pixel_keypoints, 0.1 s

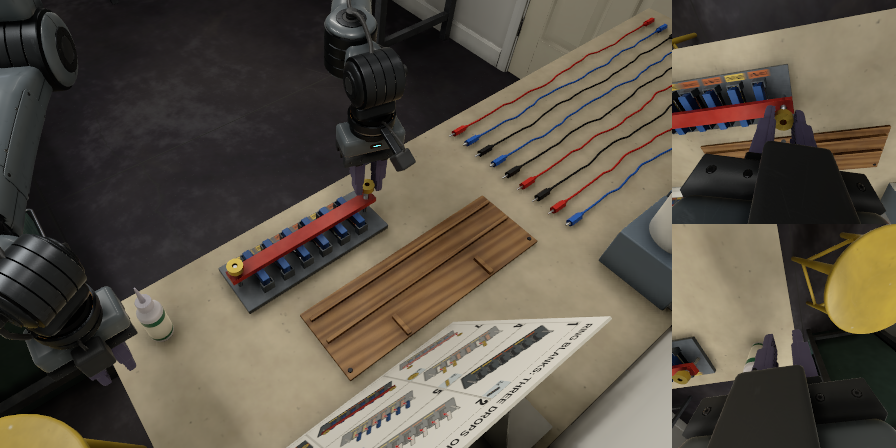R -280 178 627, 0 60 80, -80 48 -36, 22. L 52 -69 834, 0 60 80, 95 -24 18, 23. Base. Camera 710, 0 -60 -80

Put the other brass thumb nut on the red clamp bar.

R239646500 L533359507535437503524440508 B500500500
